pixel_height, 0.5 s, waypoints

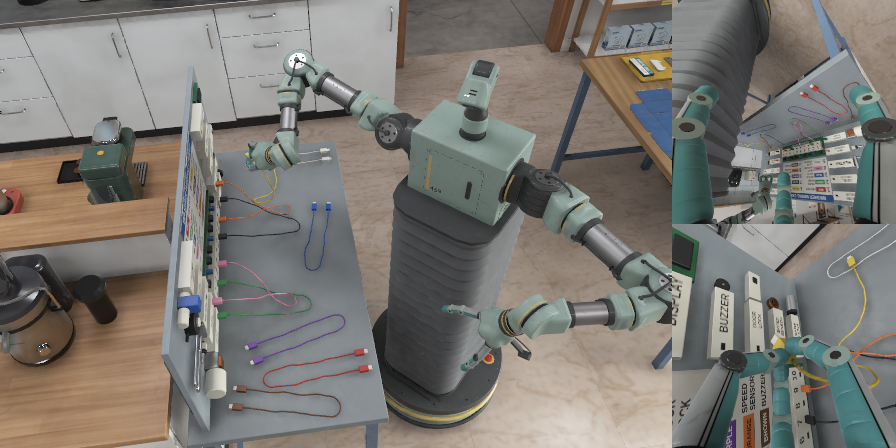R -318 1200 1383, -57 56 61, 38 83 -41, 4, tips 0 -2 140, 14 2 146, -14 4 146. L 284 1205 711, -41 85 34, -23 27 -94, 142, tips 0 82 147, 71 -41 147, -71 -41 147. Base. Camera 1491, -3 74 67, 100 4 0

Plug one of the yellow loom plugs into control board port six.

R244209172498428495504t500505497i469493480m530489479 L468333286 B500500500
